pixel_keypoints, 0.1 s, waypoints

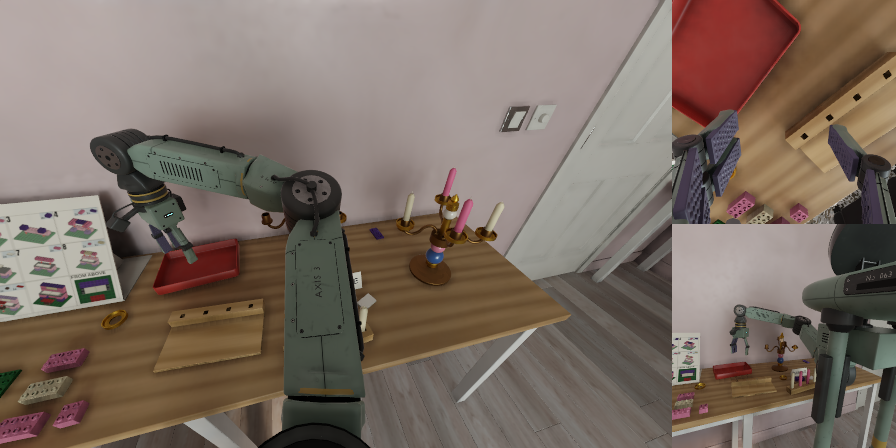R -385 66 555, 0 81 59, 85 31 -42, 78. Base. Camera 561, 0 -80 -59

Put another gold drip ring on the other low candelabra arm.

R300498493314546492337567498 B500501500
